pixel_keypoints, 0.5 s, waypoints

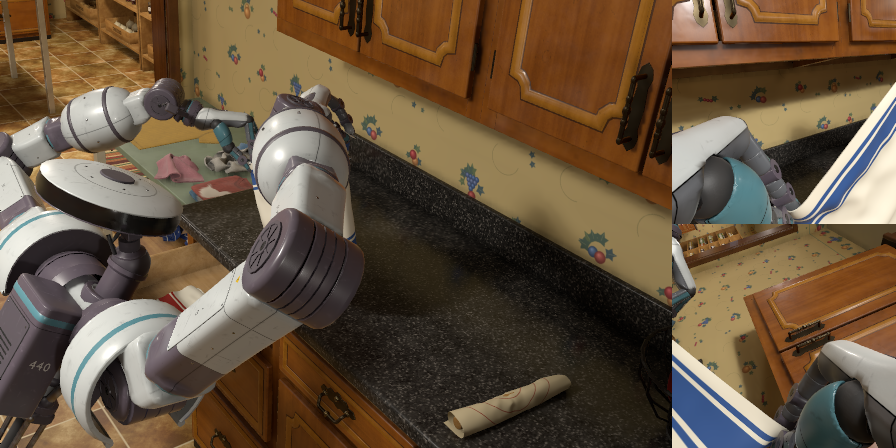R 10 -182 1560, 53 35 77, -13 -87 48, 0, tips 20 49 154, 30 63 155, 6 60 154. L -199 -144 1860, 43 90 11, -88 44 -15, 0, tips 17 -51 153, 31 -61 154, 5 -62 155. Base. Camera 1957, 6 -88 -47

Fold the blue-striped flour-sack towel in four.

R472338509503395505504383505t505536484i498475488m501491495 L386328491408398502414392501t508468486i497522489m502512494 B499500500
